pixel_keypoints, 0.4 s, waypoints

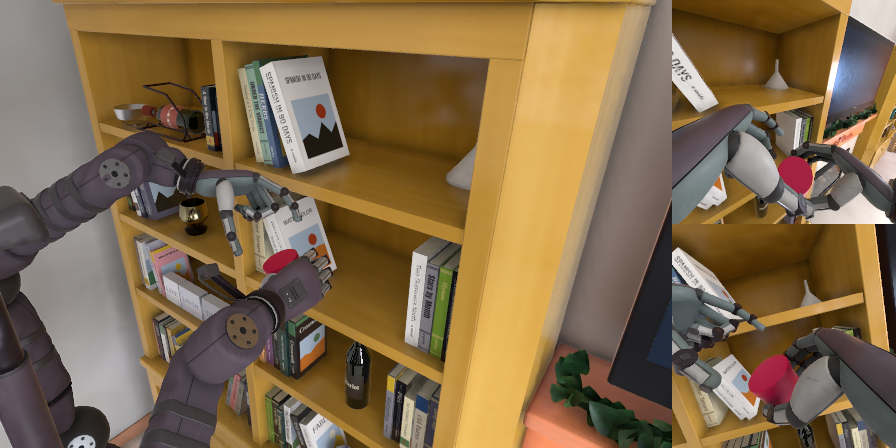R -86 88 789, -15 4 99, 84 -52 14, 54, tips 16 7 140, 22 76 141, 4 76 141, -12 74 136, -27 71 121. L -119 13 765, 55 83 -10, -79 48 -37, 71, tips 15 17 139, 15 -102 141, 6 -35 80, -9 -32 71, -23 -31 63. Camera 1934, 1 -90 -43

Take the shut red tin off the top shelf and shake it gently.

R454581501437585502466559499t502539491i498476494m500487497r501494499l500500500 L395426499408531496455490498t500501500m500500500r500500500l500500500
